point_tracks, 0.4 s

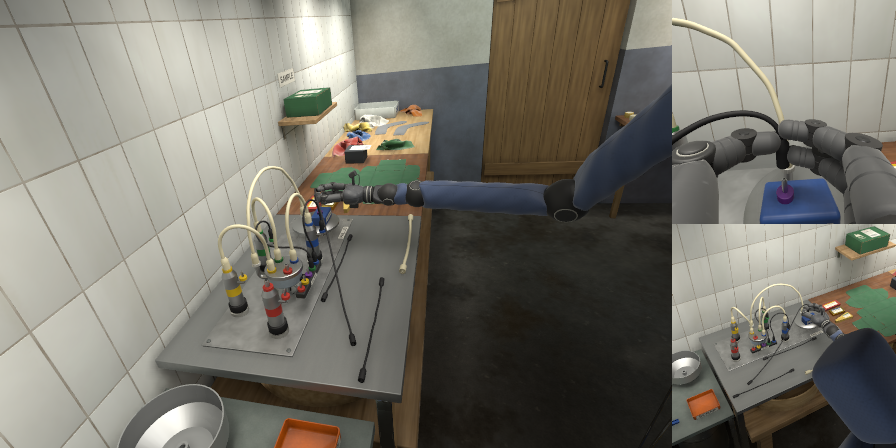R -70 -109 1342, -96 -3 29, 28 -37 89, 1, tips 0 -15 158, 15 3 159, -15 14 160. Base. Camera 701, -12 -88 -47
0: (347.7, 193.2, 1.307)
1: (314.7, 193.9, 1.332)
2: (316.6, 192.1, 1.351)
3: (0.000, -0.015, 0.158)
4: (0.015, 0.003, 0.159)
5: (-0.015, 0.014, 0.160)
base: (0.000, 0.000, 0.000)

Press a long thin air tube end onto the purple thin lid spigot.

0: (346.3, 196.2, 1.307)
1: (314.0, 195.6, 1.339)
2: (316.1, 194.1, 1.356)
3: (0.000, 0.000, 0.149)
4: (0.015, -0.008, 0.152)
5: (-0.015, 0.000, 0.153)
